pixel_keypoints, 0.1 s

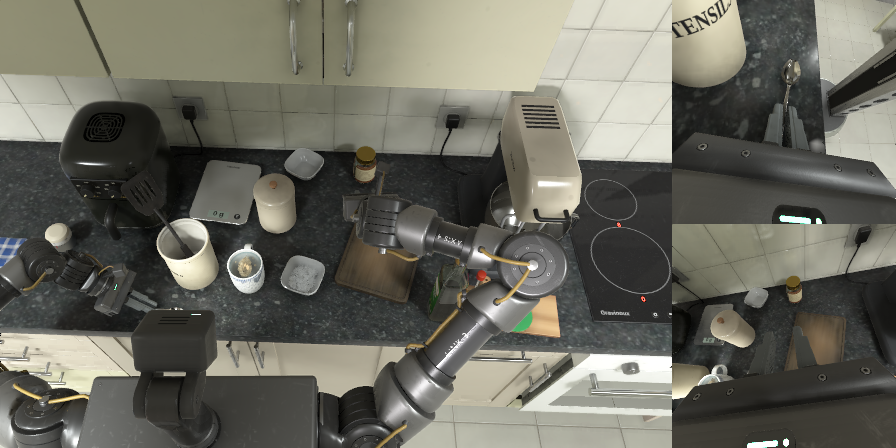R 65 -63 1129, -6 -28 96, 100 -5 5, 26. L -474 211 1297, 68 50 53, -18 82 -54, 6. Base. Camera 1223, 2 -55 -84

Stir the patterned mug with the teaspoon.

L271592500314627501315618498
